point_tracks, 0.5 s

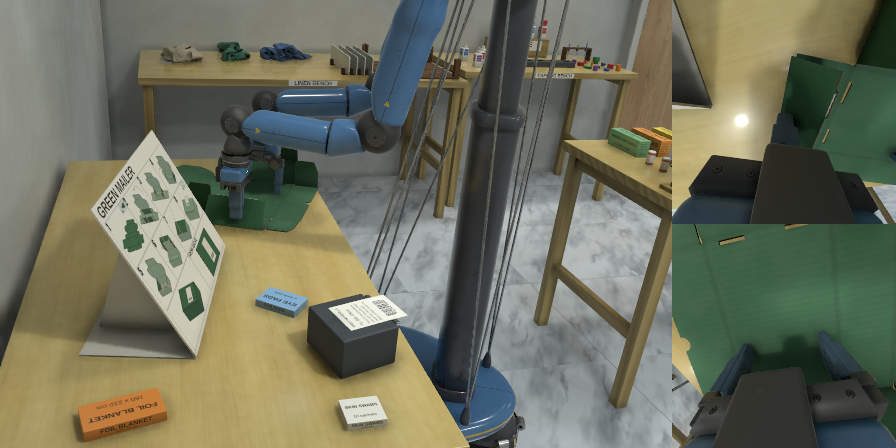R -209 -98 1779, -11 98 16, -98 -13 12, 94. L -238 -26 1567, -7 91 41, 17 -39 90, 0. Base. Camera 671, 6 -91 -41
0: (261.4, 142.2, 1.760)
1: (278.0, 189.2, 1.772)
2: (237.2, 184.2, 1.786)
10: (235.5, 164.2, 1.519)
11: (236.5, 210.3, 1.577)
12: (234.0, 213.5, 1.558)
base: (0.000, 0.000, 0.000)

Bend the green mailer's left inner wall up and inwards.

0: (262.4, 146.8, 1.767)
1: (279.1, 193.5, 1.780)
2: (238.4, 188.6, 1.793)
10: (233.2, 176.5, 1.522)
11: (234.6, 222.1, 1.580)
12: (232.0, 225.5, 1.562)
